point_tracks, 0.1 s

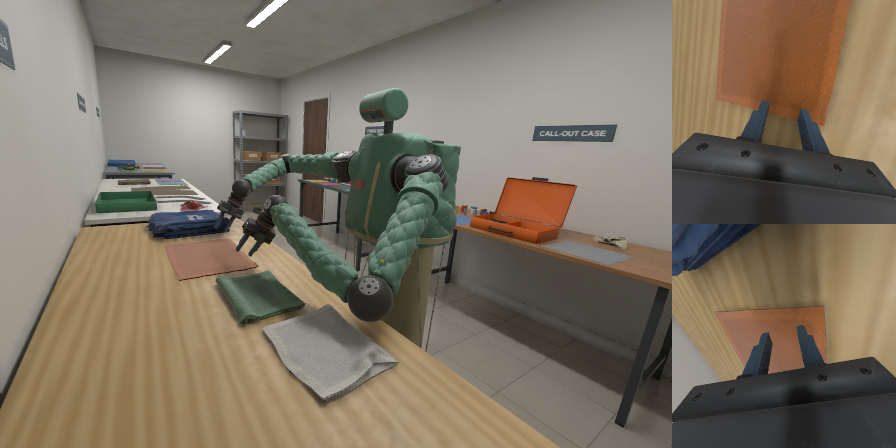R -540 19 1479, -44 90 -5, 70 38 60, 36. L -339 98 1169, -61 76 24, 73 41 56, 42. Base. Camera 1264, 6 -97 -24
0: (232.2, 204.2, 1.485)
1: (215.0, 224.7, 1.462)
2: (226.0, 229.1, 1.496)
10: (261.8, 225.0, 1.140)
11: (251.2, 252.3, 1.186)
12: (236.6, 246.3, 1.152)
base: (0.000, 0.000, 0.000)

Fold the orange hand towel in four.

0: (232.3, 204.3, 1.485)
1: (215.1, 224.7, 1.462)
2: (226.1, 229.1, 1.496)
10: (262.1, 224.4, 1.139)
11: (252.8, 252.5, 1.187)
12: (235.3, 244.8, 1.148)
